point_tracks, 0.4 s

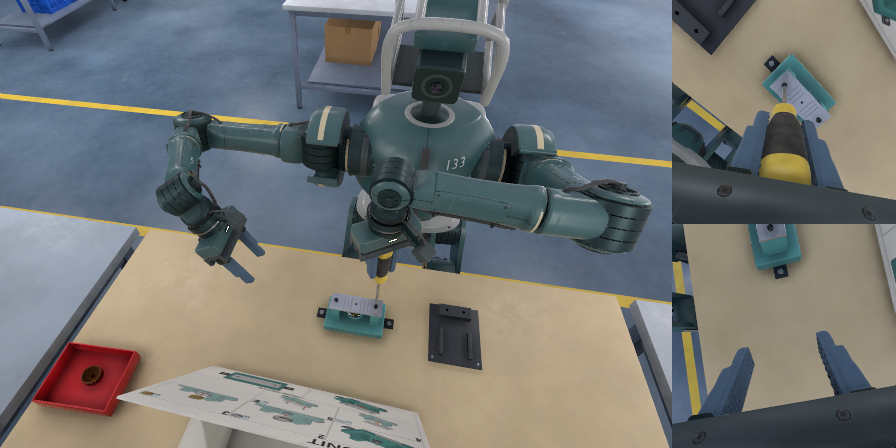R -173 84 800, 50 65 57, -18 72 -67, 60. L 84 81 715, 1 67 74, -93 28 -25, 29. Base. Camera 790, -1 -67 -74
0: (212.6, 225.9, 0.731)
1: (257.9, 248.6, 0.826)
2: (245.5, 278.9, 0.773)
10: (386.1, 223.3, 0.627)
11: (368.3, 270.7, 0.709)
12: (391.8, 262.6, 0.721)
base: (0.000, 0.000, 0.000)

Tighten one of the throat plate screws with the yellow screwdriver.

0: (212.7, 226.1, 0.731)
1: (258.0, 248.8, 0.826)
2: (245.6, 279.1, 0.773)
10: (386.2, 223.4, 0.626)
11: (375.1, 267.6, 0.714)
12: (385.5, 265.8, 0.716)
